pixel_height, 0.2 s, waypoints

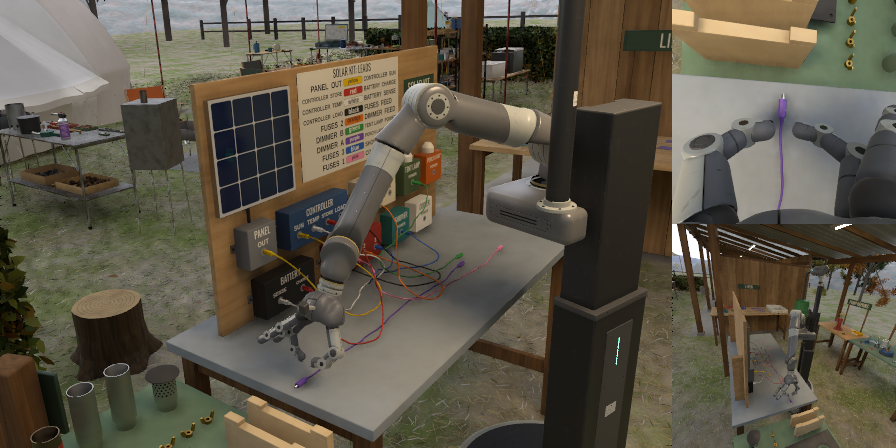R -101 801 1294, -33 90 -28, -80 -11 60, 20, tips 0 -23 158, 30 125 157, 0 21 160, -30 124 157. Base. Camera 851, -1 33 94, 100 4 0

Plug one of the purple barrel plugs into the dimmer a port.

R306364043500500500501t500500500i500500500m500500500r500500500 B500500500
